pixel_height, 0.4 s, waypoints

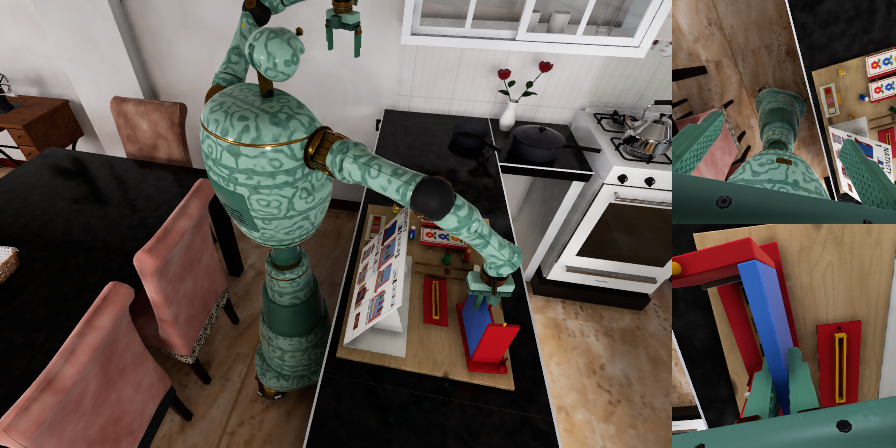R 409 887 617, 0 100 -1, -100 0 8, 10. L 24 417 1342, 3 100 3, 75 0 -66, 110. Base. Camera 1071, 0 68 74, 100 1 0

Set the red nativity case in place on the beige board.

R482297217500496501490 L343049654 B500500500
